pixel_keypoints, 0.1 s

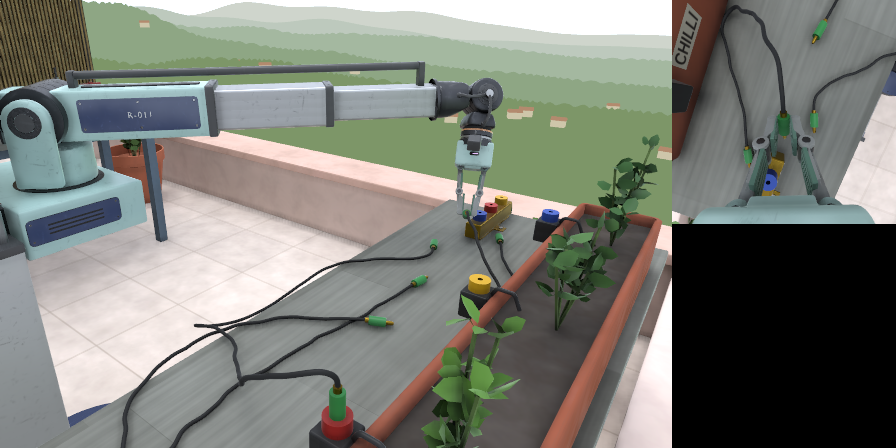R 271 -33 1045, -12 99 1, -97 -12 23, 14. Base. Camera 477, 1 -92 -39

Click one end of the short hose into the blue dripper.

R634399463631488487621486485 B500500500
